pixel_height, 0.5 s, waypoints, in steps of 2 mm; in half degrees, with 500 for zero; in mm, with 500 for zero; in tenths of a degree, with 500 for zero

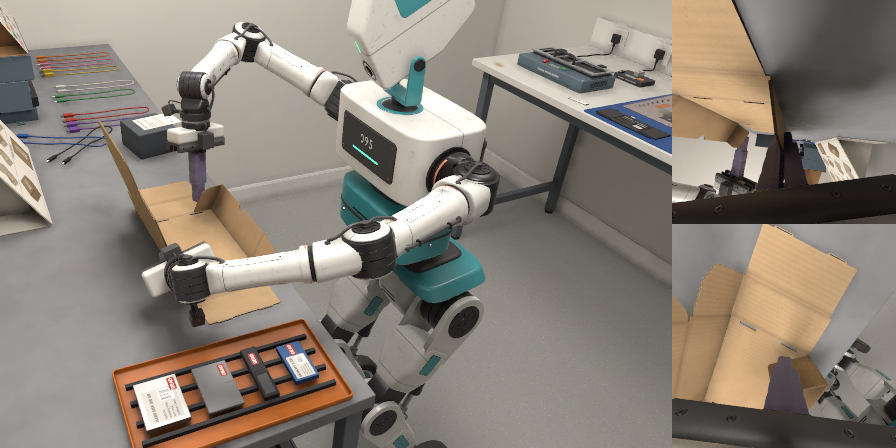R -269 772 1294, 3 98 -21, 66 14 74, 0. L -286 771 1044, -37 42 83, -83 25 -50, 3. Base. Camera 1708, 4 54 84, 100 -8 0

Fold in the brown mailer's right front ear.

R184192462488493500500 L166256468500500500497 B500500500
